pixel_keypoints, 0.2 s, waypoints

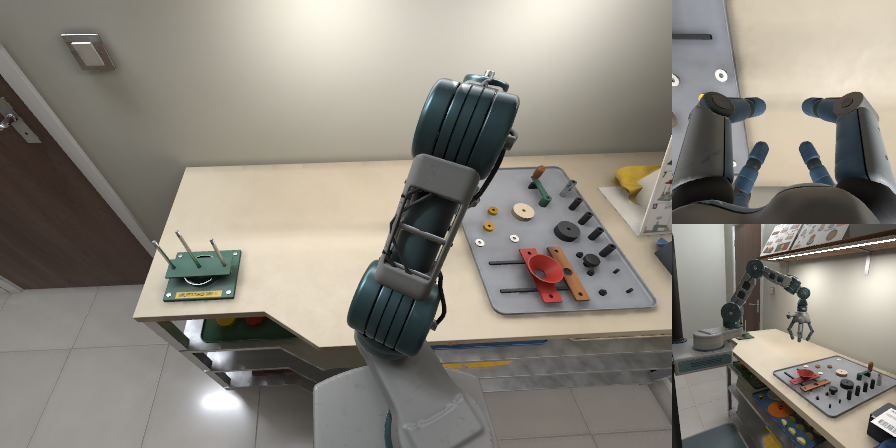R 268 -61 809, 0 62 78, -74 -52 42, 67, tips 0 -43 158, 43 0 158, 0 43 157, -43 0 157. Base. Head -3 52. Camera 730, 0 -62 -78

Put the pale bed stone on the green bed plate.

R653411548652475543621451542t500500500i500500500m500501500r500500500 B500500500 E504501
